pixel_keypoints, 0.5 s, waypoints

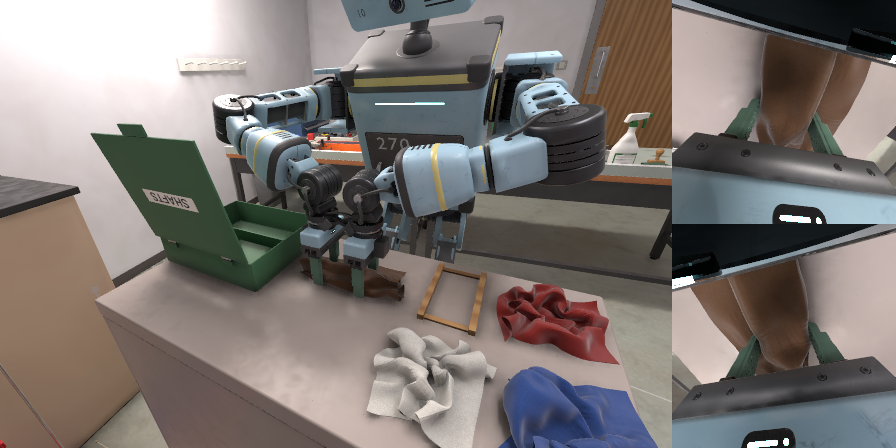R -22 107 706, 5 90 44, -47 41 -78, 65. L 65 124 662, 5 90 44, 48 -41 78, 65. Base. Camera 420, -5 -90 -44

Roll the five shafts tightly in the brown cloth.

R486498499497555496481582503 L528510502536570497522599505
